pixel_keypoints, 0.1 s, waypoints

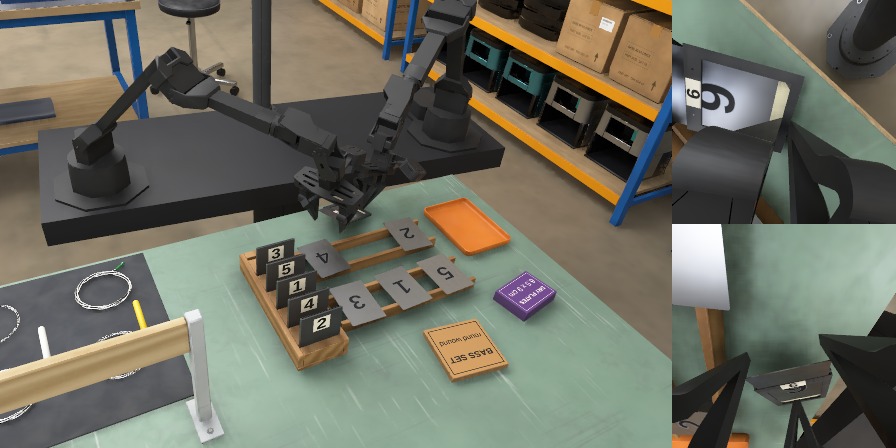R -14 -7 1242, 3 69 72, -81 -41 42, 66. L 61 -43 1324, -29 91 31, 52 -12 84, 7. Camera 785, 8 -79 -61

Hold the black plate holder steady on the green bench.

R489436499508509499476485499 L542397499527470497523472502
